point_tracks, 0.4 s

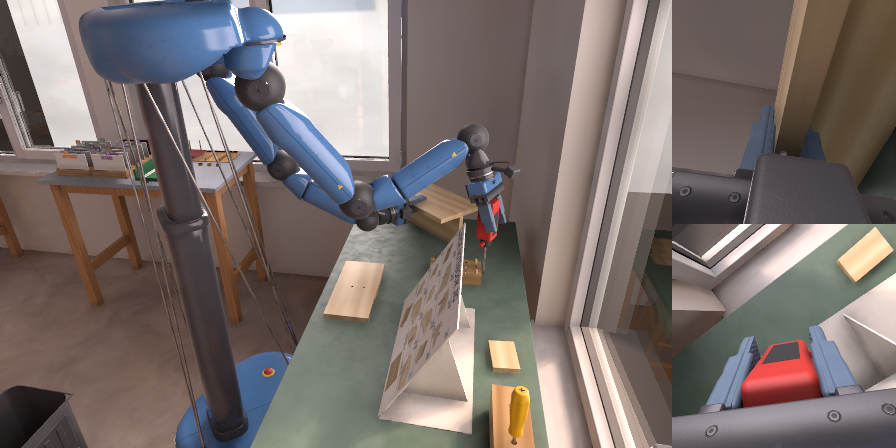R 404 -2 1256, 32 92 23, -64 38 -67, 46. L 290 -75 1679, 85 -27 44, 5 89 45, 19. Base. Camera 1648, -6 -89 -46
0: (482.4, 177.7, 1.229)
1: (499.5, 217.3, 1.279)
2: (488.5, 227.2, 1.234)
10: (392.1, 210.3, 1.626)
11: (420.3, 206.3, 1.688)
12: (420.6, 195.7, 1.670)
base: (0.000, 0.000, 0.000)

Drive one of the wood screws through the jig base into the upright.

0: (477.3, 164.2, 1.314)
1: (491.2, 200.5, 1.372)
2: (488.0, 208.8, 1.327)
10: (391.9, 210.1, 1.626)
11: (420.2, 203.4, 1.684)
12: (420.3, 198.1, 1.675)
